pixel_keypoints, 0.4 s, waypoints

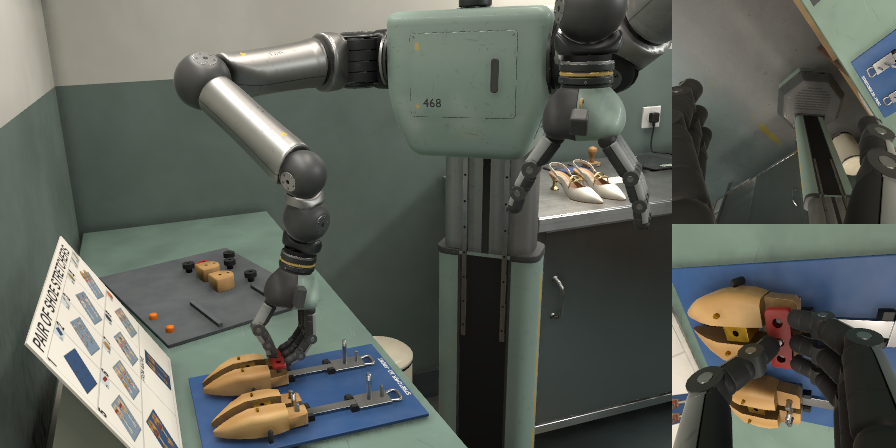R -95 214 1109, -20 96 21, 93 12 34, 8, tips 0 -13 143, 23 12 146, 0 12 146, -23 12 146. L 297 -22 808, 4 96 29, -89 -9 45, 126, tips 0 76 145, 23 -74 147, 0 -74 147, -23 -74 147. Base. Camera 1429, -4 -96 -29

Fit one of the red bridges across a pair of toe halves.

R456588499437686500449687498t500524486i500490496m500492497r500489495 L745326500679465500803480500 B500500500
